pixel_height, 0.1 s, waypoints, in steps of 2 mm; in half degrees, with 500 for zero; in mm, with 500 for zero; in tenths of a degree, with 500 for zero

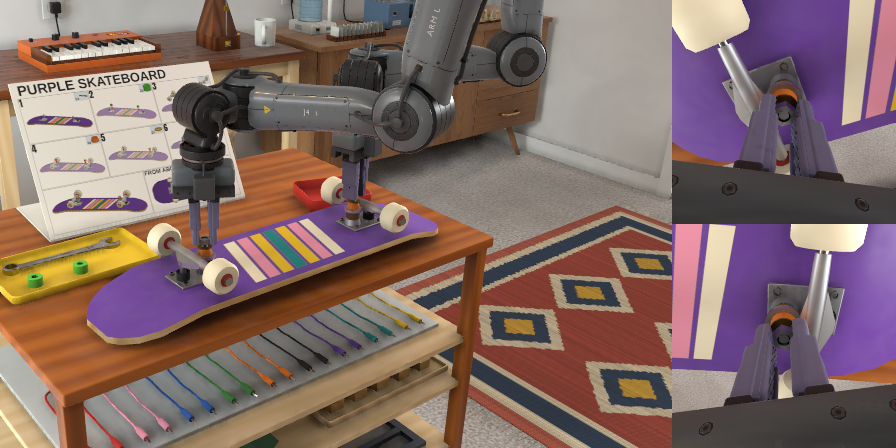R 59 559 1424, 0 100 0, 55 0 83, 16. L -187 560 1203, 0 100 0, 98 0 18, 16. Base. Camera 1411, 2 40 91, 100 -4 0

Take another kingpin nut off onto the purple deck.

R353189426500472500484 L204233427500471500484 B500500500
